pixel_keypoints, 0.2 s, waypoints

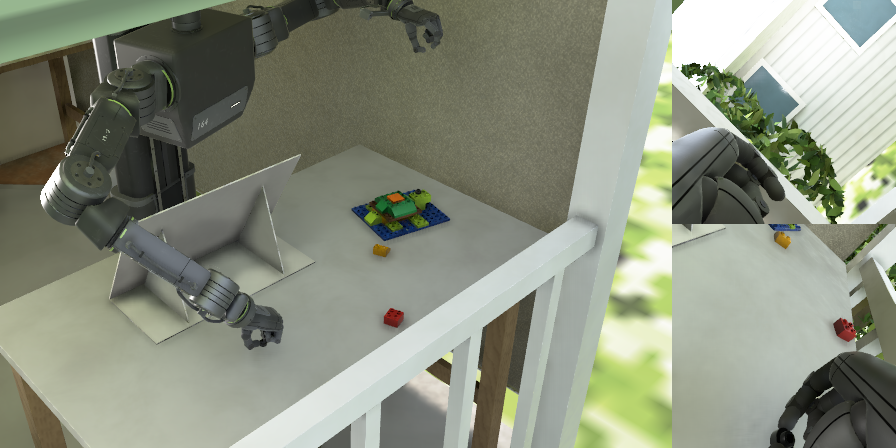R -140 235 1555, 0 84 54, 83 -30 46, 5, tips 15 26 90, 16 50 92, 5 38 55, -8 34 50, -18 34 45. L 213 -392 1819, 35 92 17, -60 8 79, 11, tips 14 -22 90, 14 -56 91, 5 -37 62, -8 -34 55, -18 -33 50. Base. Camera 1077, 0 -84 -55

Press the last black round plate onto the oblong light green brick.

R424589491423665493431660491t501504499i501496498m500500499r500501499l500500500 L575166500588244499596240502t500500499i501501500m500500499r500499499l500500499 B500500500
